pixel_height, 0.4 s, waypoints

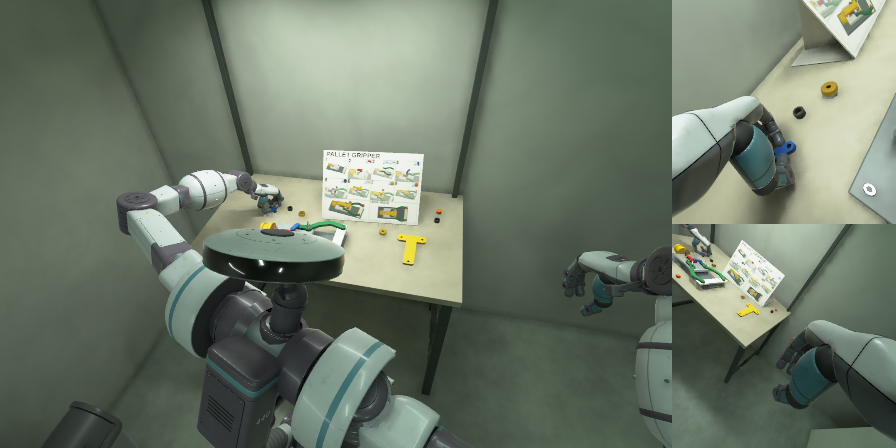R 502 690 485, 0 100 0, -1 0 100, 28, tips 22 33 153, 34 82 155, 9 82 154. L -358 1075 1311, 0 100 1, -70 0 -71, 5, tips 24 -39 134, 27 -74 135, 9 -54 93. Base. Camera 1075, -4 67 74, 100 6 0

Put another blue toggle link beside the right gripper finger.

R580298385500500500501t500500500m500500500 L272209000500500500495t500497498i500502498m500501496 B500500500
